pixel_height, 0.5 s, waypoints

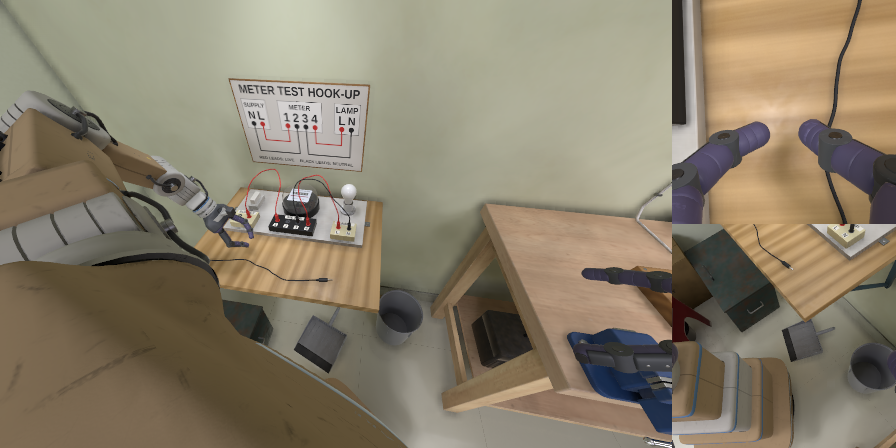R 295 248 110, -58 68 44, 71 16 69, 126, tips 0 -74 146, 0 74 147. L -292 563 480, 50 86 -1, -21 12 -97, 17, tips 0 17 146, 0 -17 147. Base. Camera 647, 0 71 70, 100 0 0

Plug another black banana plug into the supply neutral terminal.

R596307399500500500500 L200248087521473559501t500500500i500500500 B500500500
